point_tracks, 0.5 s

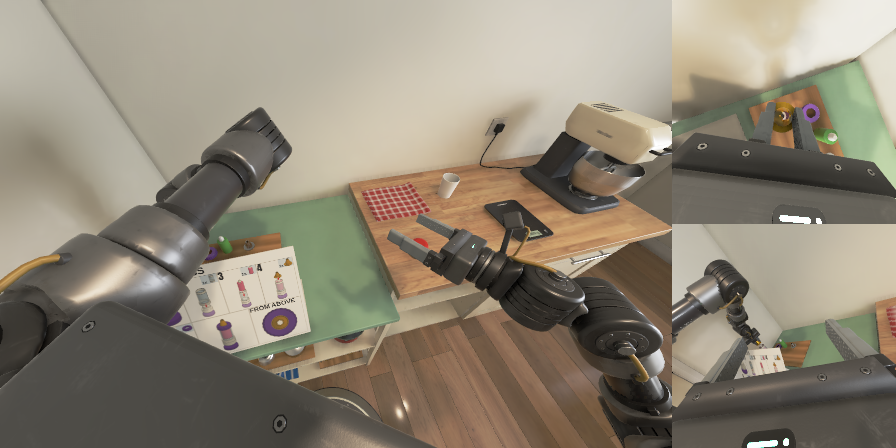R 145 7 435, -71 -47 52, 68 -26 69, 110. L -505 73 700, -55 42 72, 31 -70 64, 25. Camera 1614, 0 -67 -74
0: (473.5, 261.3, 0.372)
1: (392.8, 236.8, 0.390)
2: (423.2, 218.5, 0.479)
10: (174.2, 231.4, 0.613)
11: (178.7, 241.1, 0.714)
12: (167.5, 252.1, 0.685)

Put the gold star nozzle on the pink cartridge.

0: (473.7, 261.3, 0.372)
1: (393.2, 236.7, 0.390)
2: (423.4, 218.5, 0.480)
10: (176.3, 232.9, 0.619)
11: (178.6, 243.3, 0.717)
12: (169.5, 252.7, 0.692)
